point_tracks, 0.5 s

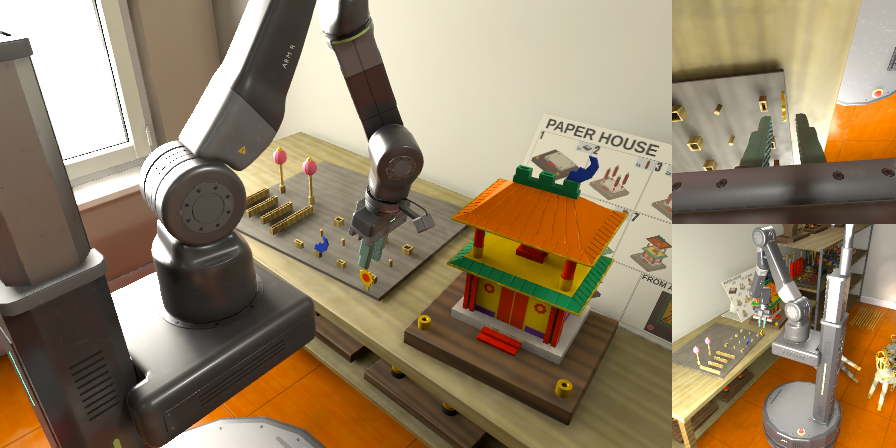R 64 63 982, -14 77 63, -66 40 -64, 24. Base. Camera 651, -2 -86 -52
0: (382.0, 206.0, 0.907)
1: (376.4, 251.6, 0.996)
2: (361.9, 261.9, 0.968)
base: (0.000, 0.000, 0.000)

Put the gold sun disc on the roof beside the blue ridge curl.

0: (382.2, 209.6, 0.908)
1: (376.9, 254.5, 0.998)
2: (362.3, 264.9, 0.971)
